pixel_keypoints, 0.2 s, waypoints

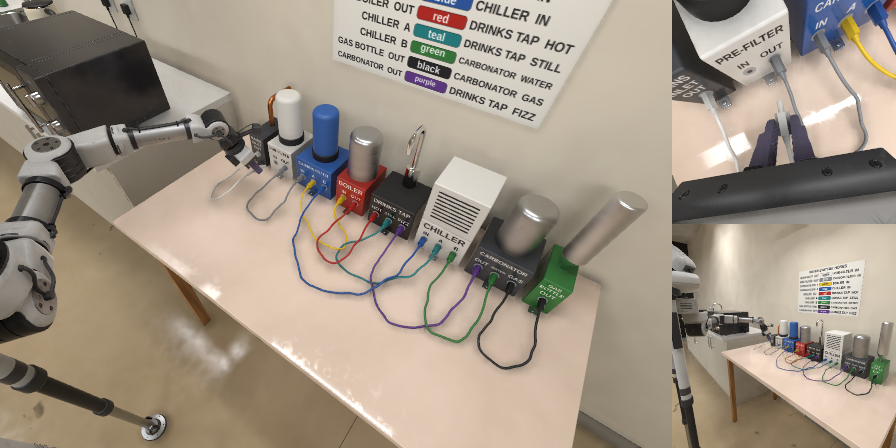R -267 -188 1094, 30 38 88, 66 58 -48, 18. Base. Camera 829, 3 -65 -76

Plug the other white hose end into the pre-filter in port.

R408387540423413535427416545 B500500500
